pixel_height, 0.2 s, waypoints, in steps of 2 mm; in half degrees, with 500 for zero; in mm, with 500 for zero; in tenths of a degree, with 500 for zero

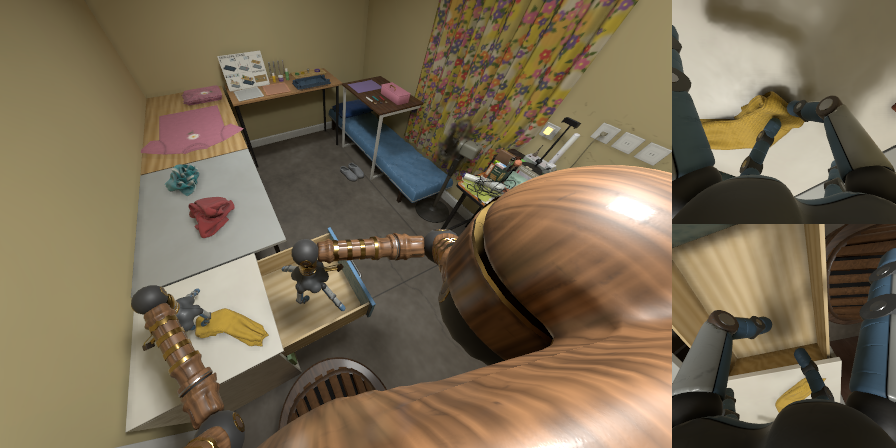R -92 864 346, 0 100 0, -55 0 -84, 54, tips 0 -37 179, 140 0 163, 0 37 179, -146 0 157. L -541 933 229, 0 100 0, -94 0 -33, 20, tips 0 20 179, 145 0 158, 0 -20 179, -140 0 163. Base. Camera 1753, 0 79 62, 100 0 0

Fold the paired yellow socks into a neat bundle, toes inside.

R312288444500500500499t500500500i506500494m500500500r500500501 L195324411500500500518t500509500i501500499m500491500r495500495 B500500500
